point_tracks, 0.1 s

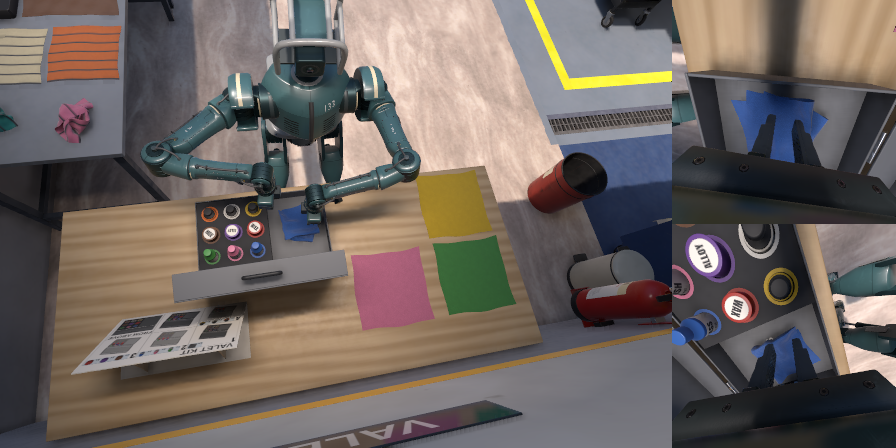R -234 -76 1203, -7 33 94, 1 -94 33, 24. L -88 -26 1279, -11 31 95, 3 95 -31, 24. Base. Camera 1287, 10 -31 -94
0: (264.9, 187.0, 1.091)
1: (268.6, 207.5, 1.196)
2: (269.5, 195.9, 1.211)
10: (313.2, 204.7, 1.166)
11: (311.7, 221.7, 1.272)
12: (311.7, 210.6, 1.286)
base: (0.000, 0.000, 0.000)

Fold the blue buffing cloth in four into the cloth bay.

0: (265.3, 188.3, 1.089)
1: (269.1, 208.3, 1.196)
2: (268.7, 196.7, 1.209)
10: (312.6, 205.8, 1.184)
11: (311.6, 222.5, 1.291)
12: (310.7, 211.6, 1.304)
